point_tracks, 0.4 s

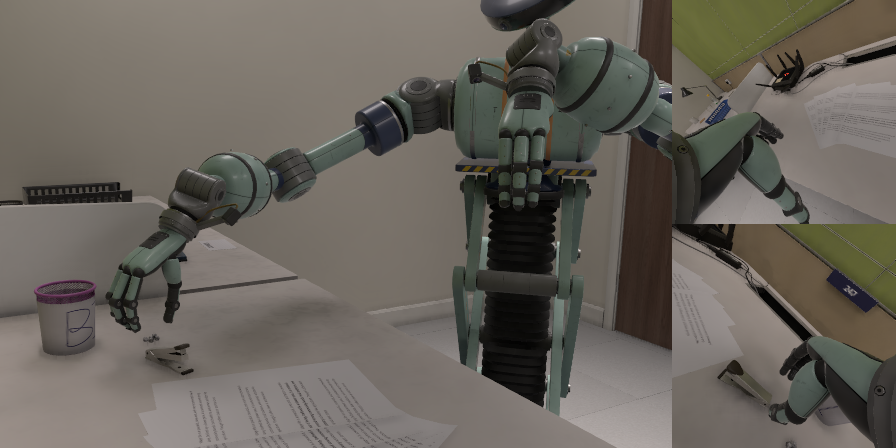R -283 145 1058, -4 99 15, -66 9 -75, 46, tips 15 17 124, 21 77 125, 4 78 125, -12 78 122. L 235 -42 920, -1 98 18, 29 -18 94, 96, tips 15 12 123, 21 -106 124, 4 -106 125, -13 -107 122. Camera 403, 1 -98 -18
0: (150.1, 240.7, 1.040)
1: (168.4, 313.7, 1.082)
2: (131.6, 321.8, 1.033)
3: (0.015, 0.017, 0.124)
4: (0.021, 0.077, 0.125)
5: (0.004, 0.078, 0.125)
6: (-0.012, 0.078, 0.122)
10: (515.8, 100.0, 0.897)
11: (512.8, 185.9, 0.974)
12: (508.8, 197.4, 0.865)
13: (0.015, 0.012, 0.123)
14: (0.021, -0.106, 0.124)
15: (0.004, -0.106, 0.125)
16: (-0.013, -0.107, 0.122)

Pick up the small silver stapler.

0: (153.5, 259.3, 1.040)
1: (169.2, 332.2, 1.079)
2: (137.8, 339.9, 1.037)
3: (0.015, 0.022, 0.124)
4: (0.021, 0.072, 0.125)
5: (0.004, 0.073, 0.125)
6: (-0.012, 0.073, 0.122)
